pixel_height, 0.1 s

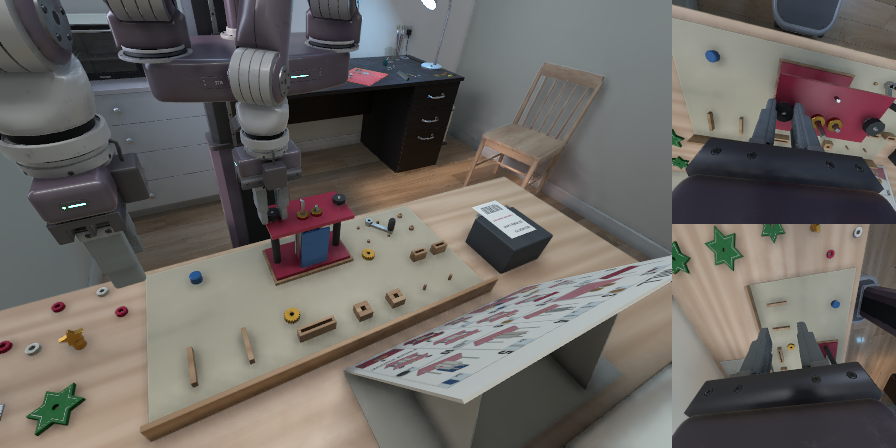R -216 262 232, 0 100 0, -46 0 89, 37. L -94 346 429, -1 100 0, 90 1 44, 24. Base. Camera 497, 3 65 76, 100 -5 0

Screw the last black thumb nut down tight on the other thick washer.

R126258235 L272211151499556500476
